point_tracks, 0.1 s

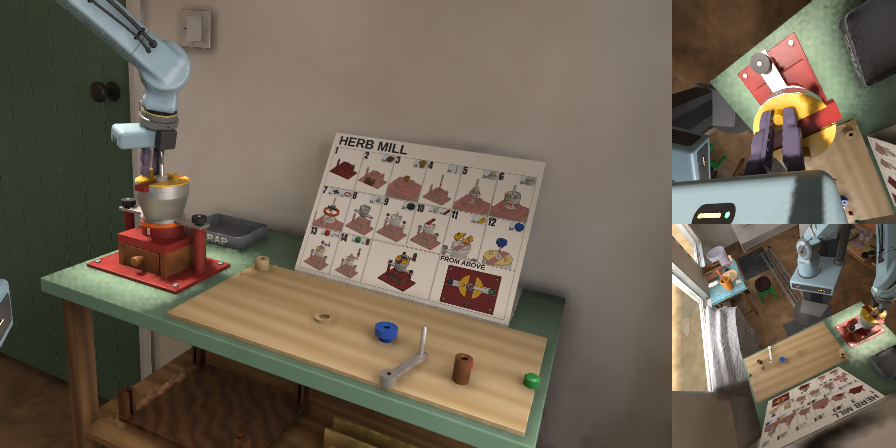R -347 -106 1038, -26 85 47, 72 -16 68, 11. Base. Camera 429, 7 -95 -30
0: (159.0, 107.7, 0.982)
1: (144.7, 168.1, 1.028)
2: (159.8, 166.6, 1.048)
base: (0.000, 0.000, 0.000)

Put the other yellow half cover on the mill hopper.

0: (159.0, 108.3, 0.982)
1: (140.8, 169.0, 1.023)
2: (163.6, 166.8, 1.054)
